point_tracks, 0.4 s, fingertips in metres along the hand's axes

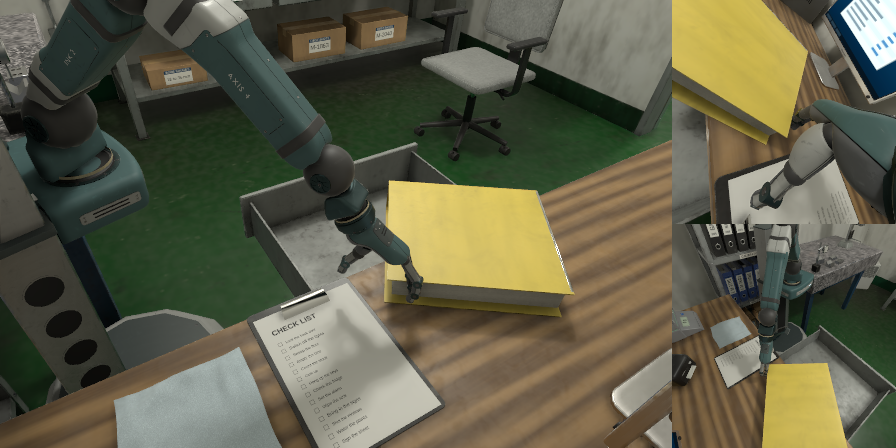R 73 100 805, -14 74 66, 94 30 -15, 96, tips 15 -18 120, 18 111 122, 4 109 124. Camera 826, 2 -76 -65
0: (391.4, 230.0, 0.726)
1: (345.4, 269.3, 0.813)
2: (408.4, 290.5, 0.796)
3 thumb: (0.015, -0.018, 0.120)
4 index: (0.018, 0.111, 0.122)
5 middle: (0.004, 0.109, 0.124)

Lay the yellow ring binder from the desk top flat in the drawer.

0: (404.4, 201.0, 0.699)
1: (354.7, 255.0, 0.763)
2: (414.6, 267.7, 0.766)
3 thumb: (0.015, -0.005, 0.123)
4 index: (0.021, 0.100, 0.125)
5 middle: (0.004, 0.104, 0.125)
